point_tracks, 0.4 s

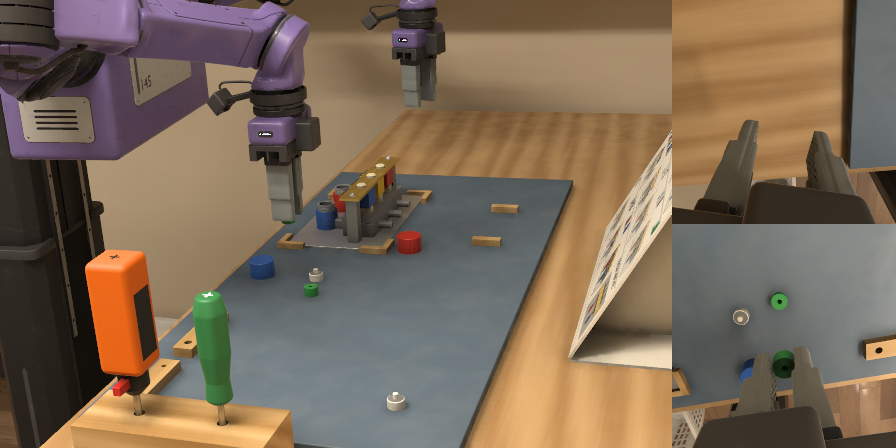R -61 -20 1347, 6 94 33, -32 33 -89, 17. L 147 -222 1873, 6 94 33, -58 31 -76, 40. Base. Camera 558, -7 -94 -34
0: (278.8, 113.2, 1.308)
1: (291.5, 202.1, 1.363)
2: (281.0, 211.3, 1.331)
10: (416.5, 26.7, 1.833)
11: (410.1, 99.4, 1.850)
12: (427.9, 91.9, 1.895)
base: (0.000, 0.000, 0.000)

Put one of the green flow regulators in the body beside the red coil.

0: (304.8, 87.1, 1.440)
1: (313.8, 170.3, 1.490)
2: (308.8, 174.7, 1.472)
10: (416.5, 26.7, 1.833)
11: (410.1, 99.3, 1.850)
12: (427.9, 91.9, 1.896)
